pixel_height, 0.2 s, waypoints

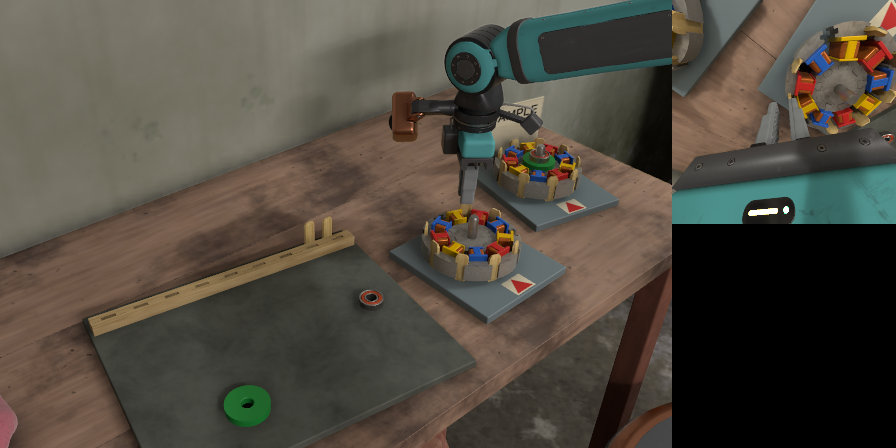R 209 633 996, 0 100 -1, 0 -1 -100, 15. Camera 710, 0 57 82, 100 0 0

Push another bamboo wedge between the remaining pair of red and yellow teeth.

R465196069500500500500
